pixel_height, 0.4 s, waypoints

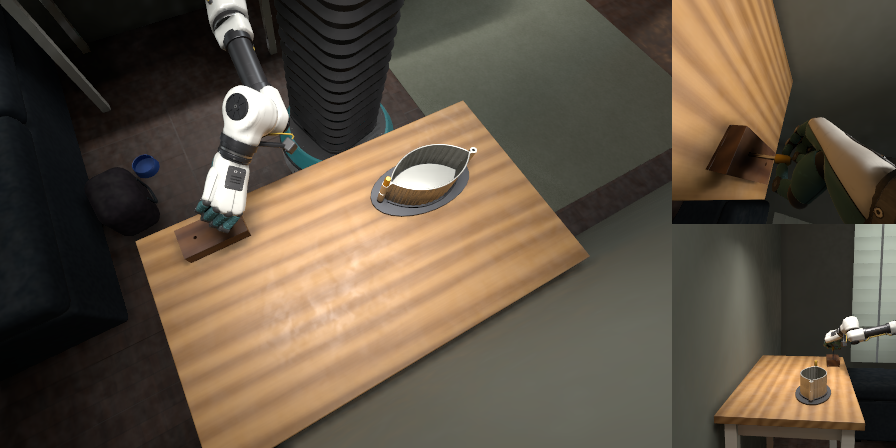R -226 603 246, -65 74 -17, 22 -4 -97, 4, tips 18 32 107, 18 58 108, 6 43 74, -10 40 66, -21 40 59. Base. Camera 693, 3 93 36, 100 -3 0

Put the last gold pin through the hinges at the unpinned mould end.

R212215092500500500496t501509496i502492495m500500495r500500495l501500497 B500500500
